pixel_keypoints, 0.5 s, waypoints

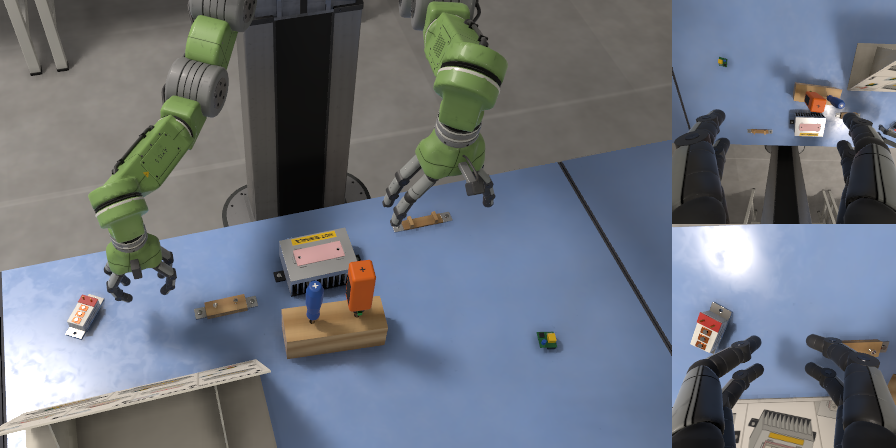R -358 114 1420, -4 59 81, 96 -20 19, 49, tips 18 -33 147, 18 33 147, -18 33 147, -18 -33 146. L 156 -36 1151, -5 59 81, -96 20 -20, 126, tips 18 74 147, 18 -74 147, -18 -74 147, -18 74 147. Base. Camera 1319, 5 -59 -81

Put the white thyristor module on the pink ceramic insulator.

R227563501225608508262623492t500500500i500501500m500500500r500500500 L615384500 B500500500
